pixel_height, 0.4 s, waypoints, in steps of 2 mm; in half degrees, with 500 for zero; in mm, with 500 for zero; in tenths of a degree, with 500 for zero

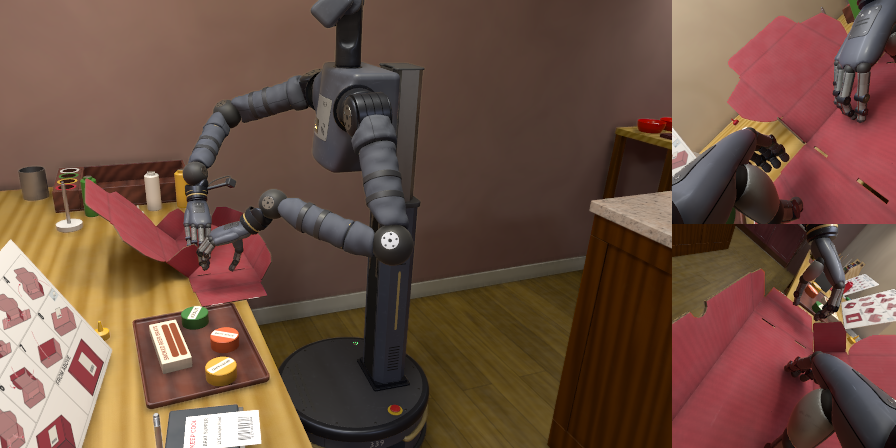R -365 685 1503, 0 100 -3, 25 -3 -97, 96, tips 15 -12 122, 21 106 124, 4 106 125, -13 107 121, -28 104 102. L -283 640 1306, -20 98 0, 98 20 6, 47, tips 15 -16 124, 21 -78 125, 4 -77 125, -12 -79 122, -28 -81 109. Base. Camera 1480, 1 37 93, 100 -2 0

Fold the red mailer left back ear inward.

R205250391504500500492t501504501i500500500m499493502r500500500l501500500 L255277404500515525499t500500500i500501500m500499499r500500500l500500500 B500500500
